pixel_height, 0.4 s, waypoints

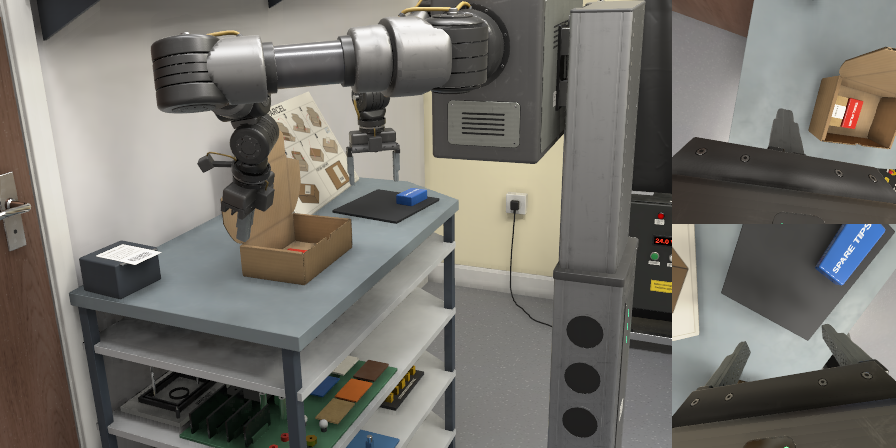R 69 522 1895, 0 100 0, 99 0 14, 101. L -199 478 1388, -21 94 29, 43 -17 89, 0. Base. Camera 628, -2 32 95, 100 5 0

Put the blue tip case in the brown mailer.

R399171097501433500500 L242233150 B500500500
